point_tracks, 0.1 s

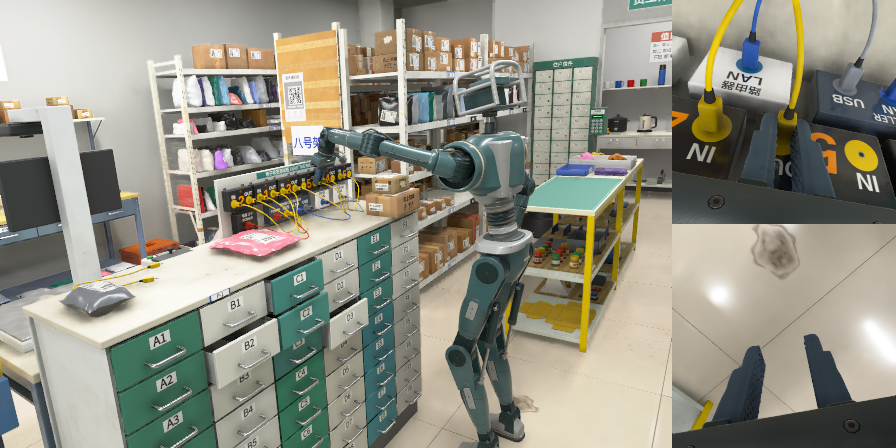R 823 316 2396, 7 97 24, -91 16 -38, 34. L -77 -182 2108, -25 86 45, -60 22 -77, 13. Base. Camera 1515, -6 -97 -24
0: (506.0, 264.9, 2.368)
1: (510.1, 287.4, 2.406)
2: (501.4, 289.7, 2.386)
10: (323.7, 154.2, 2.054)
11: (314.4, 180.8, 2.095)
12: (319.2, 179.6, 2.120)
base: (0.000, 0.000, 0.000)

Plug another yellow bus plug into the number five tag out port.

0: (506.1, 264.9, 2.367)
1: (510.1, 287.4, 2.406)
2: (501.5, 289.7, 2.386)
10: (323.1, 154.1, 2.056)
11: (312.8, 181.0, 2.092)
12: (319.6, 179.3, 2.127)
